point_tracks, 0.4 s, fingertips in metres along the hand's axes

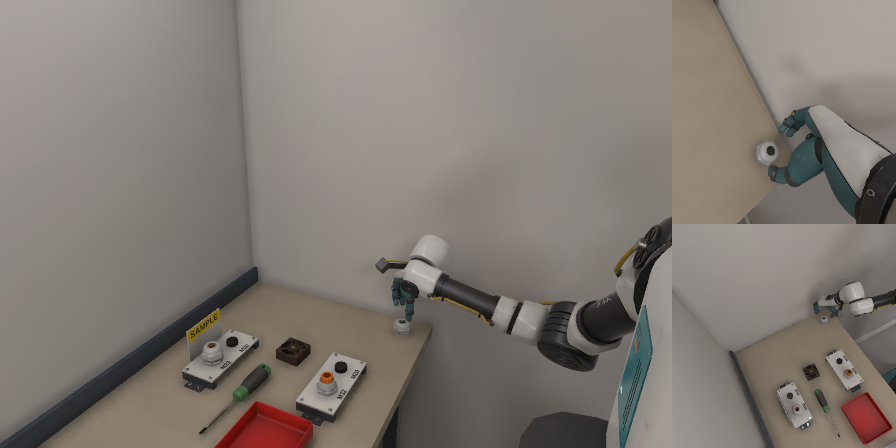R 171 213 1169, -1 93 36, -17 -36 92, 56, tips 14 11 124, 24 82 125, 7 82 125, -10 40 66, -22 39 59. Base. Camera 693, 1 -93 -37
0: (405.7, 264.5, 1.126)
1: (407.5, 315.5, 1.134)
2: (398.4, 299.6, 1.204)
3 thumb: (0.014, 0.011, 0.124)
4 index: (0.024, 0.082, 0.125)
5 middle: (0.007, 0.082, 0.125)
6 ring: (-0.010, 0.040, 0.066)
7 little: (-0.022, 0.039, 0.059)
base: (0.000, 0.000, 0.000)

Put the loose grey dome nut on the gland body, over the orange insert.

0: (406.0, 265.9, 1.127)
1: (407.9, 316.6, 1.137)
2: (398.4, 300.6, 1.206)
5 middle: (0.007, 0.083, 0.125)
6 ring: (-0.010, 0.040, 0.065)
7 little: (-0.022, 0.040, 0.059)
